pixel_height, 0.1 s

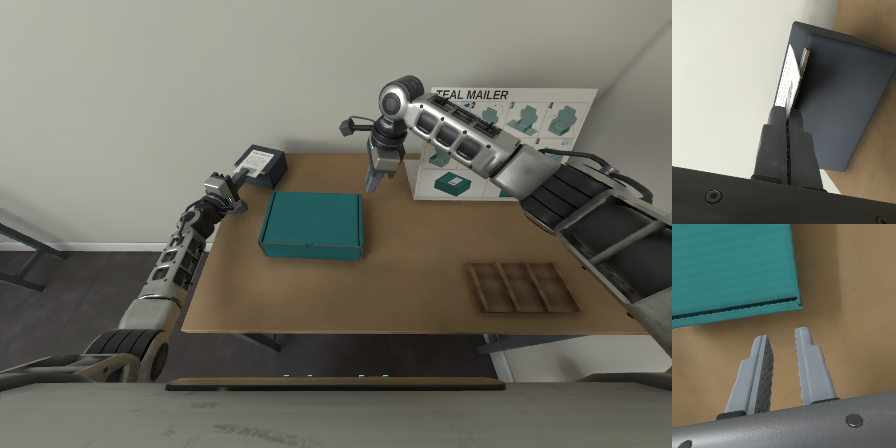R 86 402 403, -13 99 0, -2 0 100, 19. L -269 455 500, 31 6 95, -1 100 -6, 0. Base. Head 0 55. Camera 534, 0 82 57, 100 0 0

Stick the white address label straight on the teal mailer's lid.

R369183132 L239168101500500500499 B500500500
